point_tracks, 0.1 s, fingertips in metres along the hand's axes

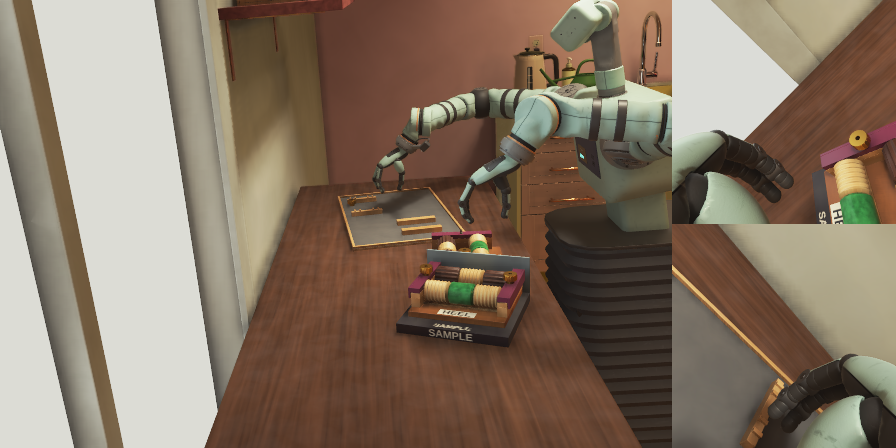R 155 -103 2012, 9 95 31, -100 9 3, 35, tips 13 15 104, 20 63 105, 6 63 105. L 278 -18 1310, 8 95 31, 100 -9 2, 52, tips 13 -7 105, 18 -72 105, 3 -71 105. Base. Camera 625, -8 -95 -31
0: (386.8, 145.0, 1.975)
1: (399.4, 185.7, 2.011)
2: (380.0, 187.4, 2.012)
3 thumb: (0.013, 0.015, 0.104)
4 index: (0.020, 0.063, 0.105)
5 middle: (0.006, 0.063, 0.105)
10: (484.7, 149.7, 1.273)
11: (505.1, 211.6, 1.311)
12: (466.4, 215.2, 1.310)
13 thumb: (0.013, -0.007, 0.105)
14 index: (0.018, -0.072, 0.105)
15 middle: (0.003, -0.071, 0.105)
base: (0.000, 0.000, 0.000)

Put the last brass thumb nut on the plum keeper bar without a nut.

0: (372.0, 145.2, 2.019)
1: (384.2, 185.2, 2.055)
2: (365.1, 186.7, 2.056)
3 thumb: (0.013, 0.015, 0.105)
10: (484.6, 149.6, 1.273)
11: (505.0, 211.5, 1.311)
12: (466.3, 215.1, 1.310)
14 index: (0.018, -0.071, 0.105)
15 middle: (0.003, -0.072, 0.106)
